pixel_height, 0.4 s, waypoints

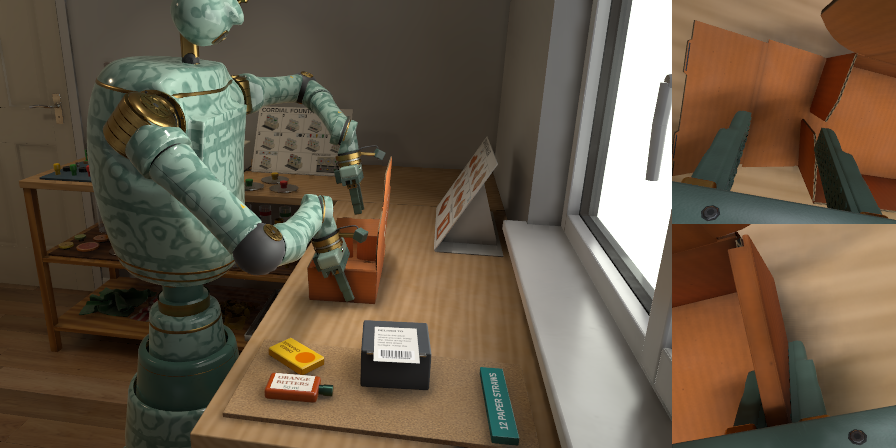R 36 587 1217, 37 93 -6, -16 0 -99, 9. L 67 473 1519, 21 97 -14, -15 -11 -98, 50. Base. Camera 610, 0 32 95, 100 -1 0

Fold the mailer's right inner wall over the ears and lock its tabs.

R348293022500501499498 L363207112486501504500 B500500500
